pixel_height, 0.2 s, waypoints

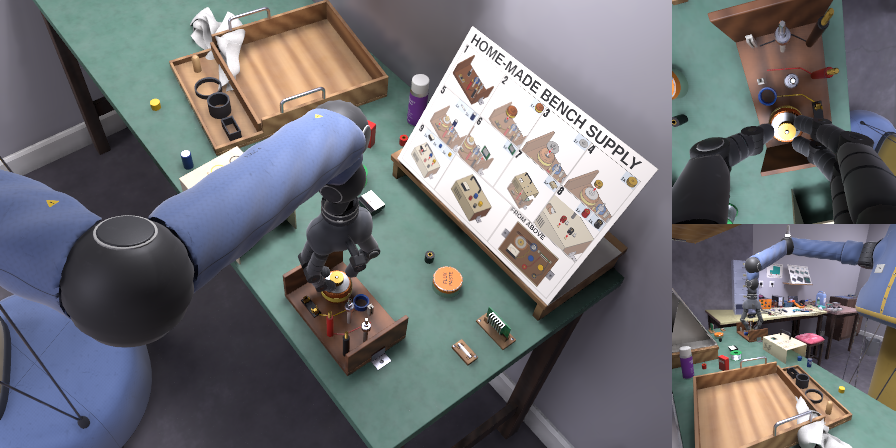R 4 1083 691, -1 100 0, -94 -1 -34, 24, tips 0 -24 176, 15 22 179, -15 22 178. Base. Camera 1159, 0 80 59, 100 0 0

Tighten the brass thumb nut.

R337271077500449500499t500500500i500500500m500500500 B500500500
